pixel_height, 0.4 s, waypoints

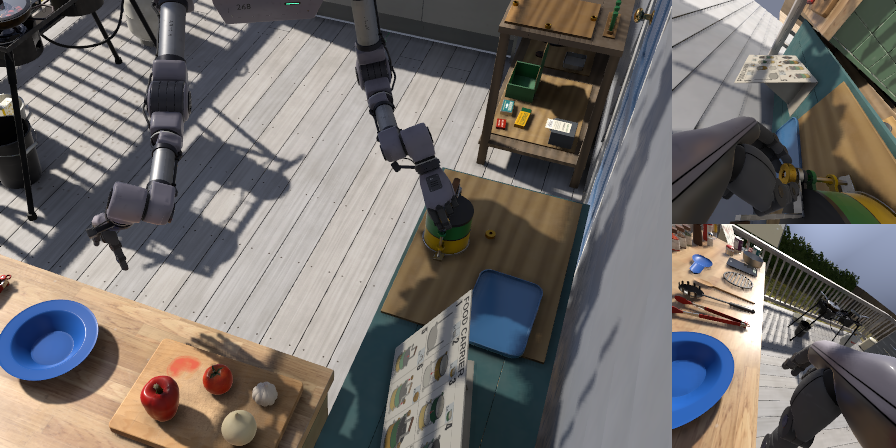R -505 1240 1135, -1 99 -13, -64 9 76, 96, tips 15 -12 123, 26 105 124, 5 106 125, -16 106 122, -40 102 103. L 287 1347 1350, 42 91 -4, -4 6 100, 22, tips 16 -30 124, 22 -67 125, 5 -66 125, -12 -41 57, -27 -39 53. Base. Camera 1500, 0 71 70, 100 -1 0

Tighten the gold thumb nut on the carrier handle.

R111251261500500500500t500500500i500500500 L442220152499422501504t500503500i500498500m500498500r500500500l500500501 B500500500
